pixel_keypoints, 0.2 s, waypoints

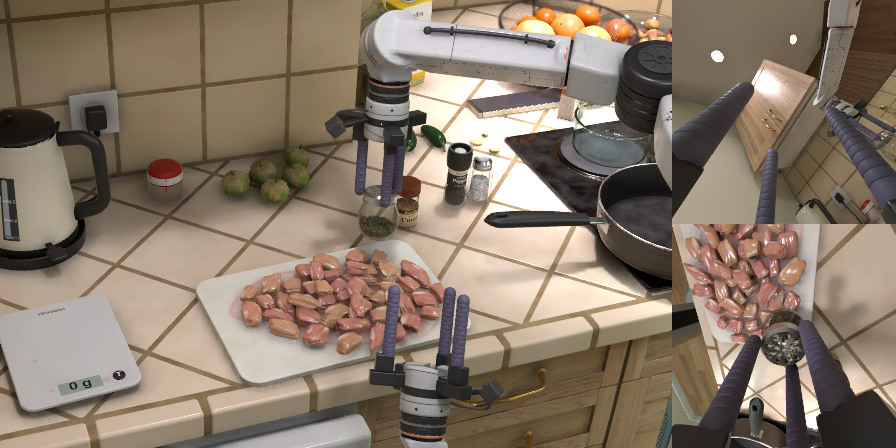R 72 -51 1794, -6 92 39, -94 -18 29, 54. L 134 99 1506, 10 -99 -4, 43 1 90, 96. Camera 1102, 5 -83 -56

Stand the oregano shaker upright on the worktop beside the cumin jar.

R538331520551437526514426524 L589739500
